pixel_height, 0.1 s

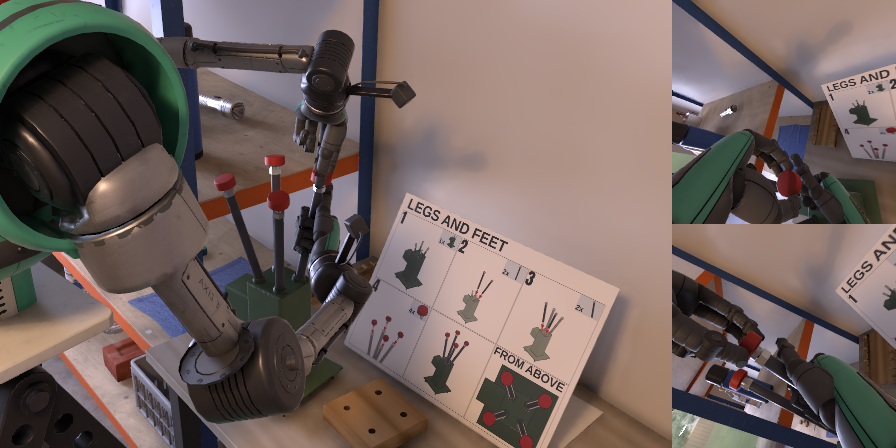R -78 579 1098, -81 -19 55, 53 14 84, 0, tips 64 98 77, 23 44 56, 5 45 53, -13 44 53, -28 41 61. L -14 505 1077, -18 98 -5, -9 -7 -99, 28, tips 15 -25 124, 24 -68 125, 6 -68 126, -9 -40 66, -21 -39 60. Base. Camera 897, 1 48 88, 100 -1 0

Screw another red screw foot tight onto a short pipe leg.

R280210317498500497500t500498503i500502500m500502498r500502499l500500499 L320173392502493502489t501489498i499505499m500505498r499500499l500499499 B500500500
